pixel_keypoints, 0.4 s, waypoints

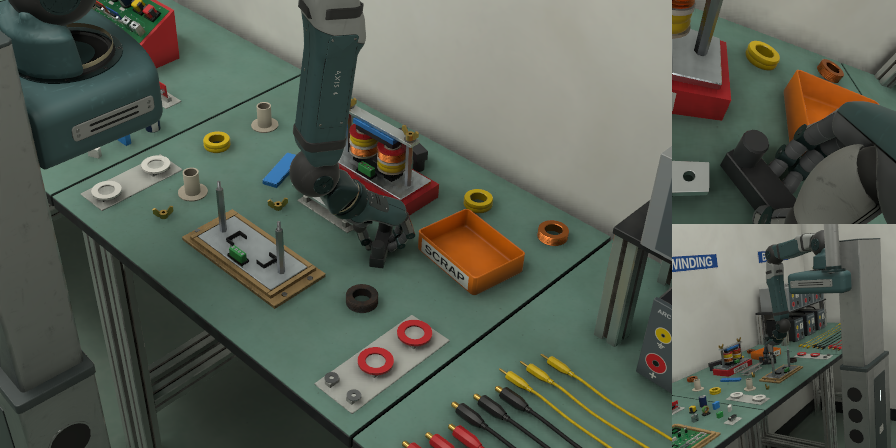R 75 32 1747, -1 64 77, 99 -10 10, 22, tips 16 29 123, 24 69 125, 7 64 123. Base. Camera 1136, -1 -78 -62

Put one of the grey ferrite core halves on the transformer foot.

R543440511538534496552526499t500511497i499491498m500497500 B500500500
